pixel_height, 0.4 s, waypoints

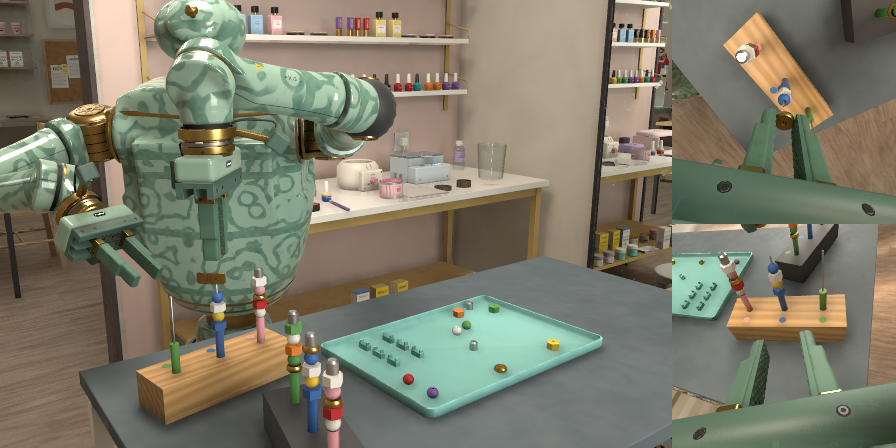R -271 269 853, 73 50 -46, -53 -1 -85, 30. L -154 215 782, 1 100 1, -15 2 -99, 16. Base. Camera 410, 0 23 97, 100 1 0

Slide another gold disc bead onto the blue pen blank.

R142272141 L212253188499500501484 B500500500
